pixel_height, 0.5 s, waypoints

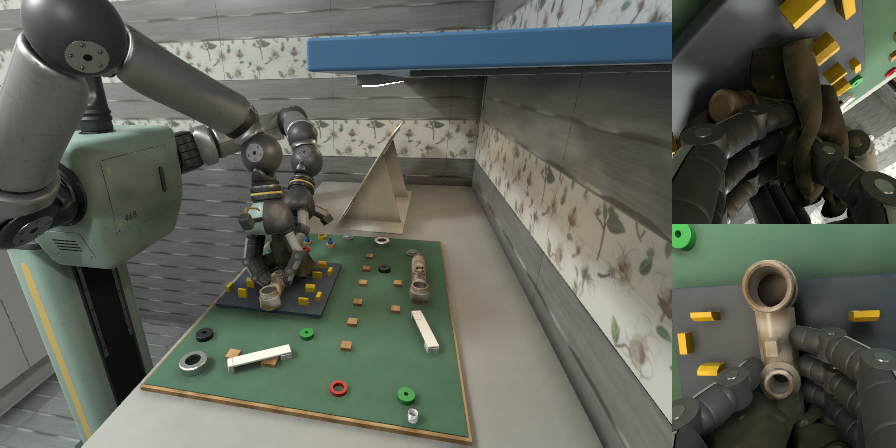R -121 348 602, 8 95 -29, -98 14 17, 21, tips 0 -22 145, 23 13 145, 0 17 146, -23 18 147. L -105 325 660, -14 65 -75, 60 -54 -59, 6, tips 0 17 145, 23 -3 145, 0 -7 147, -23 -7 147. Base. Camera 397, -1 37 93, 100 2 0

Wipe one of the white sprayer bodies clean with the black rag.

R276276048501500500485t500513496i500497499m500494498r500492498 L290248070500500500497t500498500i500497501m500502499r500501500 B500500500
